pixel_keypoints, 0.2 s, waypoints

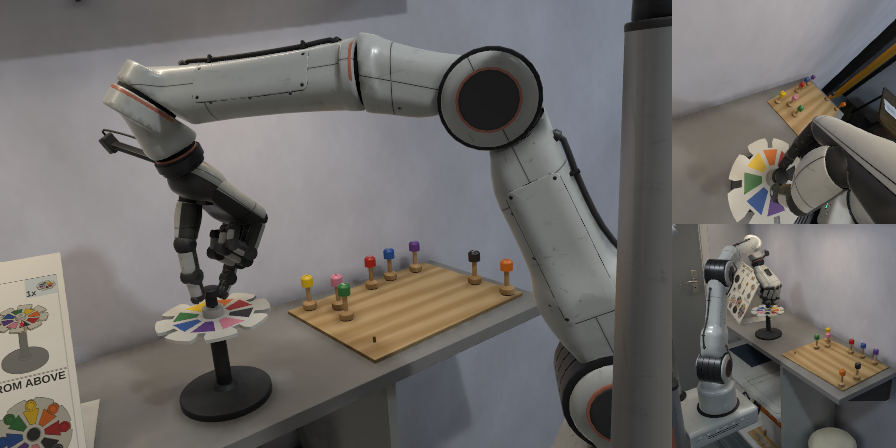R -187 95 831, -7 99 9, 63 -2 78, 12, tips 20 43 177, 22 89 178, 10 64 89, -14 61 79, -31 60 72. Base. Camera 469, -10 -96 -26

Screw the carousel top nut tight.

R382476489369594508382593489t502511498i502489497m500499500r500500500l501499500 B500500500
